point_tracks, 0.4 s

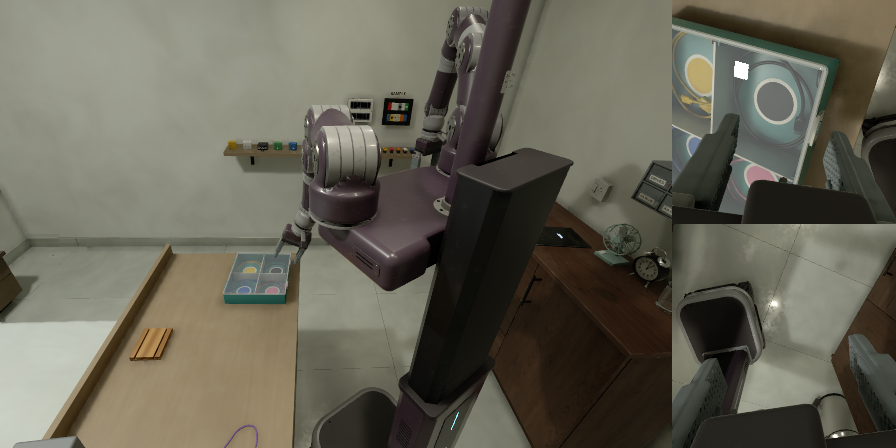R 323 -193 1209, -4 85 52, 81 -28 52, 94. L -181 119 1204, -44 76 47, 90 36 25, 66. Base. Camera 815, 4 -85 -53
0: (429.3, 138.1, 1.146)
1: (412.5, 173.5, 1.180)
2: (433.2, 167.4, 1.239)
10: (298.4, 230.7, 1.148)
11: (296.4, 259.4, 1.215)
12: (274.5, 251.4, 1.194)
base: (0.000, 0.000, 0.000)

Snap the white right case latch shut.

0: (430.0, 138.3, 1.145)
1: (413.1, 173.7, 1.178)
2: (433.9, 167.5, 1.237)
10: (299.7, 221.7, 1.069)
11: (301.5, 253.1, 1.137)
12: (277.3, 246.4, 1.120)
